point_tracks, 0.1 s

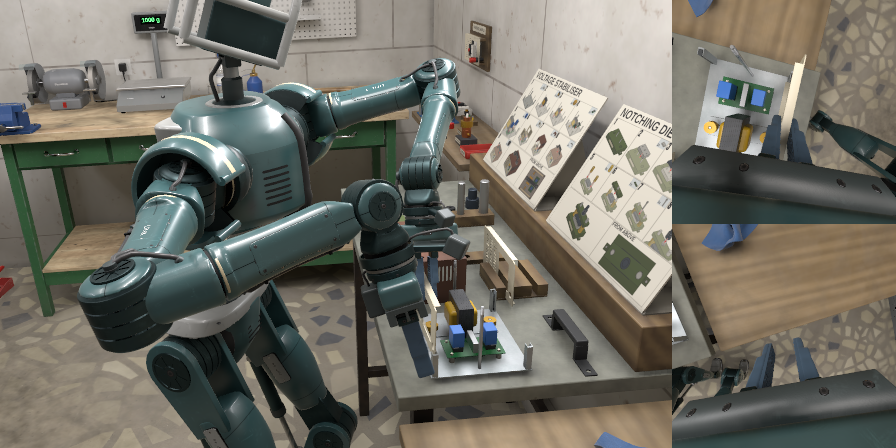R 108 172 809, 32 93 17, -1 18 -98, 27. L 160 121 1130, 6 100 4, -100 6 -7, 10. Base. Camera 1524, -4 -92 -38
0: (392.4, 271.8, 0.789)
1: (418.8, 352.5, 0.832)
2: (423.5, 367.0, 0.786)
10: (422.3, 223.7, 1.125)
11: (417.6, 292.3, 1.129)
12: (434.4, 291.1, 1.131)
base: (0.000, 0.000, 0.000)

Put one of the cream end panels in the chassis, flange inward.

0: (392.4, 271.9, 0.789)
1: (418.7, 352.6, 0.832)
2: (423.4, 367.2, 0.786)
10: (422.4, 226.8, 1.128)
11: (418.6, 295.2, 1.131)
12: (433.5, 294.2, 1.133)
